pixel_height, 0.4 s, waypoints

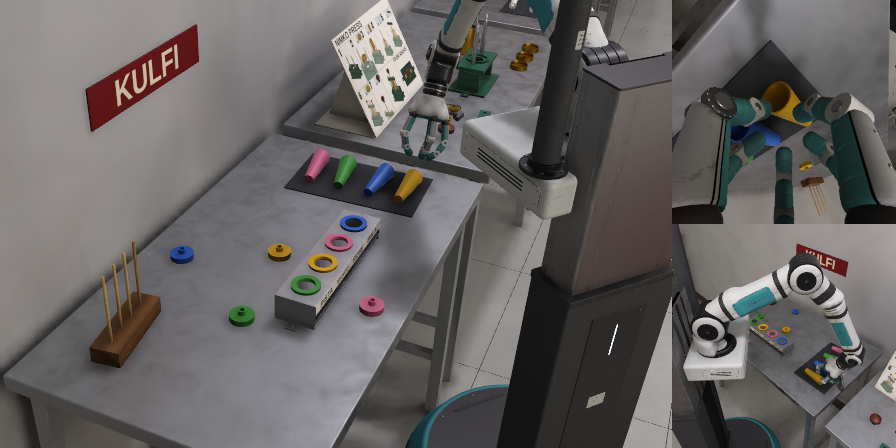R 253 1035 1915, -20 88 -43, -38 -47 -79, 42, tips 0 -32 145, 26 -9 145, 17 23 145, -16 22 145, -26 -9 145. Base. Camera 1123, 2 55 84, 100 -4 0

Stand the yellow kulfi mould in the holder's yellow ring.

R417152088500500500507t500499502i505498502m503504502r497504502l495498502 B500500500
